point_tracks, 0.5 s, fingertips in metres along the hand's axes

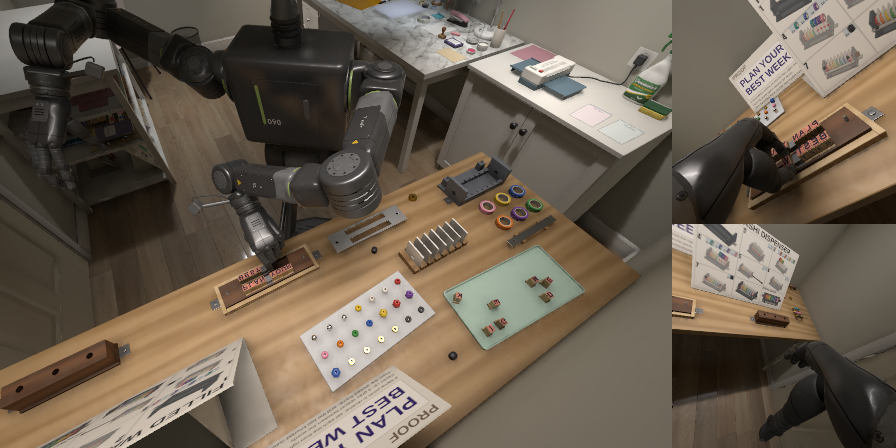R -549 -131 657, 0 59 81, -15 80 -58, 96, tips 15 -12 123, 21 106 124, 4 106 125, -13 107 122, -28 104 102. L -169 96 740, 13 72 68, -51 -54 67, 3, tips 16 -34 124, 16 -59 126, 7 -45 63, -11 -43 56, -22 -42 51. Base. Camera 694, 0 -59 -81
0: (40.8, 115.1, 0.560)
1: (100.4, 146.0, 0.691)
2: (66.4, 182.4, 0.623)
3 thumb: (0.015, -0.012, 0.123)
4 index: (0.021, 0.106, 0.124)
5 middle: (0.004, 0.106, 0.125)
6 ring: (-0.013, 0.107, 0.122)
7 little: (-0.028, 0.104, 0.102)
10: (251.2, 227.3, 0.658)
11: (265.0, 259.0, 0.748)
12: (268.3, 264.9, 0.732)
13 thumb: (0.016, -0.034, 0.124)
14 index: (0.016, -0.059, 0.126)
15 middle: (0.007, -0.045, 0.063)
16 ring: (-0.011, -0.043, 0.056)
17 little: (-0.022, -0.042, 0.051)
base: (0.000, 0.000, 0.000)

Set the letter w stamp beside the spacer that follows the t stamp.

0: (40.8, 115.0, 0.560)
1: (100.3, 146.0, 0.691)
2: (66.3, 182.3, 0.623)
10: (251.2, 227.3, 0.659)
11: (264.6, 258.3, 0.750)
12: (268.6, 265.5, 0.731)
13 thumb: (0.017, -0.030, 0.124)
14 index: (0.016, -0.063, 0.126)
15 middle: (0.007, -0.044, 0.063)
16 ring: (-0.011, -0.044, 0.055)
